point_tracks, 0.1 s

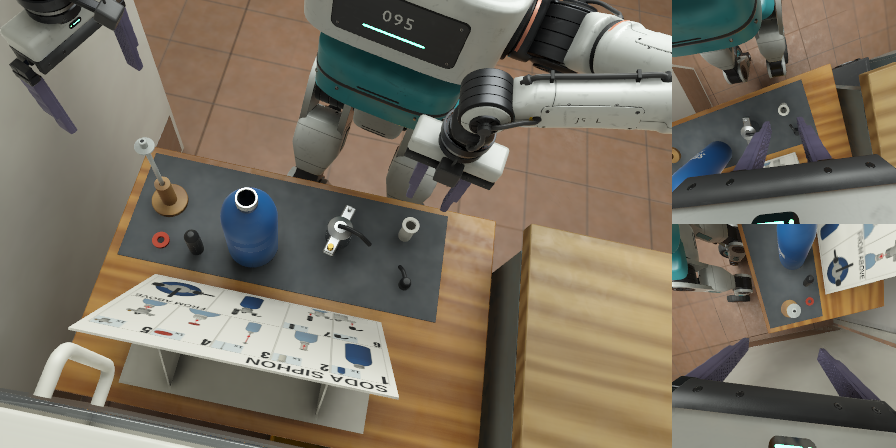R -344 -195 755, -10 38 92, -54 76 -37, 128. L 153 -46 843, -9 37 92, 92 38 -7, 48. Base. Camera 931, 10 -38 -92
0: (68.6, 30.9, 0.644)
1: (134.4, 57.7, 0.782)
2: (62.5, 124.7, 0.727)
10: (450.3, 158.8, 0.732)
11: (448.0, 202.6, 0.841)
12: (409.1, 186.8, 0.845)
base: (0.000, 0.000, 0.000)

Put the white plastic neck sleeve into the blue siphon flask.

0: (68.7, 31.1, 0.644)
1: (134.5, 57.8, 0.782)
2: (62.6, 124.8, 0.728)
10: (442.0, 173.5, 0.774)
11: (439.6, 213.3, 0.883)
12: (403.9, 198.5, 0.886)
